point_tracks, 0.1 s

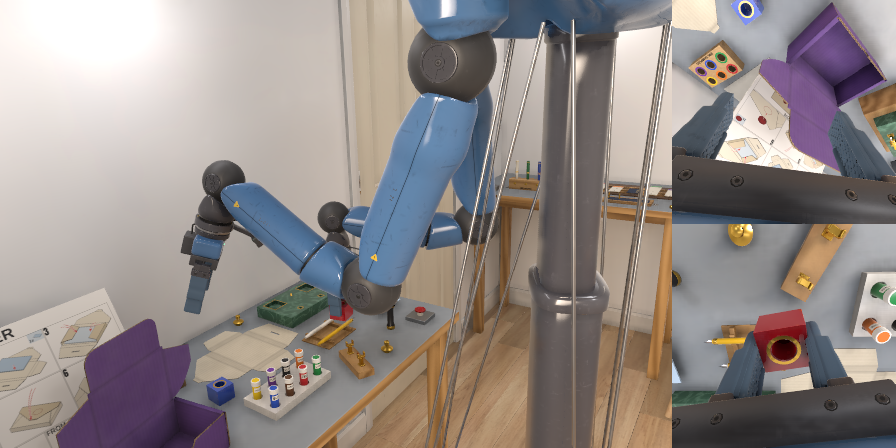R 11 199 1303, 7 96 29, -45 29 -84, 41. L -259 131 1013, -27 93 26, 9 29 -95, 94. Base. Camera 697, -7 -95 -30
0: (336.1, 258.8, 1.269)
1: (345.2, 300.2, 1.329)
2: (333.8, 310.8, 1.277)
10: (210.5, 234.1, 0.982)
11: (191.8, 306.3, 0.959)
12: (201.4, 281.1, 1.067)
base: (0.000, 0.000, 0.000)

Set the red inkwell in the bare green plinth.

0: (323.3, 254.3, 1.322)
1: (331.8, 294.8, 1.378)
2: (321.9, 303.0, 1.337)
10: (210.2, 234.3, 0.982)
11: (191.5, 306.5, 0.959)
12: (201.2, 281.3, 1.067)
